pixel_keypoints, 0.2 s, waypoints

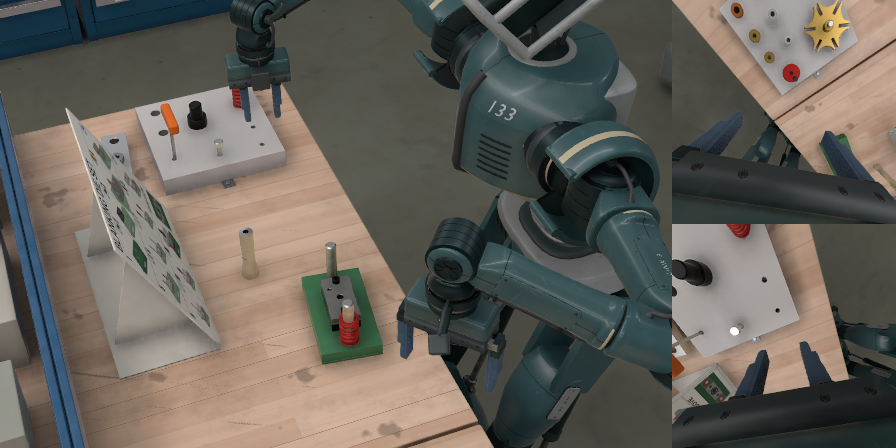R -136 -207 2022, 4 75 66, 98 -15 11, 44. L 147 183 1432, 3 73 68, -88 -31 37, 110. Base. Camera 1343, -3 -74 -67

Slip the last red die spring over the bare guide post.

R412226520401311519434304519 L615613500 B500500500
